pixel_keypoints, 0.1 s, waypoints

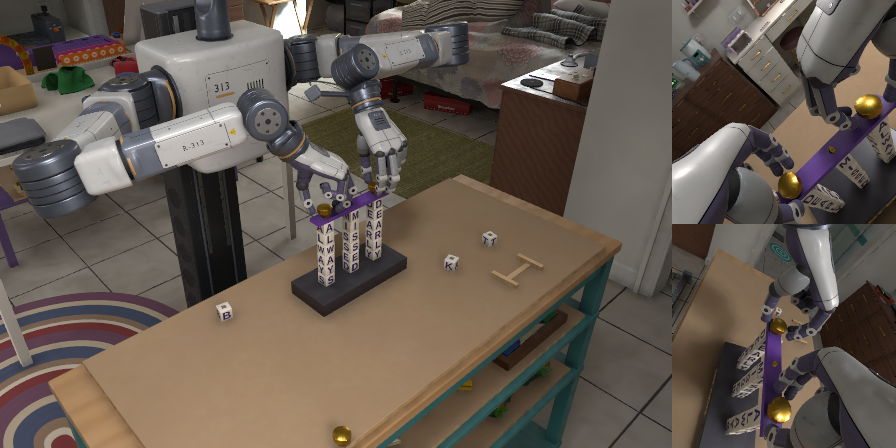R -21 -33 1082, 0 85 53, 95 -17 27, 34, tips 15 22 124, 24 71 125, 7 71 125, -10 40 65, -22 40 57. L 76 -79 1152, 1 84 54, -49 -46 74, 34, tips 15 -22 125, 23 -71 126, 6 -71 126, -10 -40 65, -21 -39 59. Base. Camera 1564, -1 -85 -53

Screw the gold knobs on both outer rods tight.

R486381499480479492495464506t500504500i500495500m499495500r500501502l500499502 L540352500529435490549441510t500495500i500506500m500506500r500499502l500500499 B500500500
